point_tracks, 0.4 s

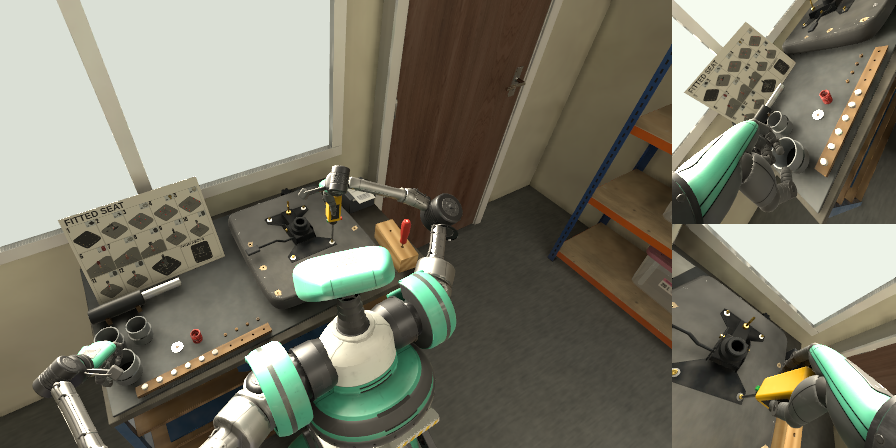R -17 -55 1325, 12 66 74, -33 -68 66, 36, tips 15 21 124, 20 72 125, 4 71 125, -13 70 121, -28 86 110. L -553 370 1041, -3 71 71, 3 71 -71, 10, tips 17 -29 106, 18 -65 107, 6 -43 74, -10 -40 66, -21 -39 59. Base. Camera 1914, 2 -71 -71
0: (324.7, 177.9, 1.236)
1: (332.6, 211.4, 1.306)
2: (327.0, 200.2, 1.343)
3: (0.015, 0.021, 0.124)
4: (0.020, 0.072, 0.125)
5: (0.004, 0.071, 0.125)
6: (-0.013, 0.070, 0.121)
7: (-0.028, 0.086, 0.110)
10: (97.0, 346.3, 0.956)
11: (113.0, 375.7, 1.031)
12: (117.1, 364.5, 1.052)
13: (0.017, -0.029, 0.106)
14: (0.018, -0.065, 0.107)
15: (0.006, -0.043, 0.074)
16: (-0.010, -0.040, 0.066)
17: (-0.021, -0.039, 0.059)
base: (0.000, 0.000, 0.000)

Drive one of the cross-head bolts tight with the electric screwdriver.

0: (324.4, 179.7, 1.239)
1: (331.6, 211.5, 1.315)
2: (327.4, 203.2, 1.342)
3: (0.016, 0.062, 0.108)
4: (0.020, 0.048, 0.117)
5: (0.004, 0.058, 0.121)
6: (-0.013, 0.064, 0.120)
10: (96.9, 346.3, 0.956)
11: (112.9, 375.9, 1.030)
12: (117.1, 364.4, 1.052)
14: (0.017, -0.065, 0.107)
15: (0.006, -0.043, 0.073)
16: (-0.010, -0.040, 0.065)
17: (-0.022, -0.039, 0.060)
